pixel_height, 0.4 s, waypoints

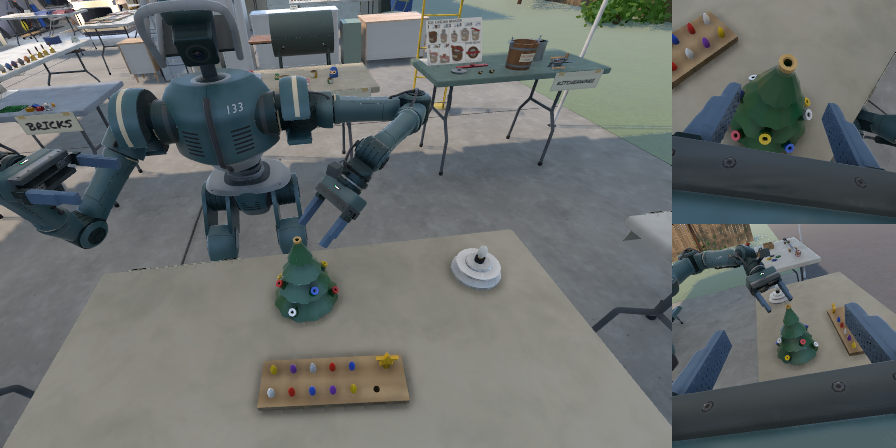R -448 289 474, 99 14 -1, -1 -3 -100, 110. L -67 462 510, -63 65 -43, -57 -1 82, 79. Base. Camera 659, -3 66 75, 100 4 0

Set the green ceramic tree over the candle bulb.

L297258142499498501500
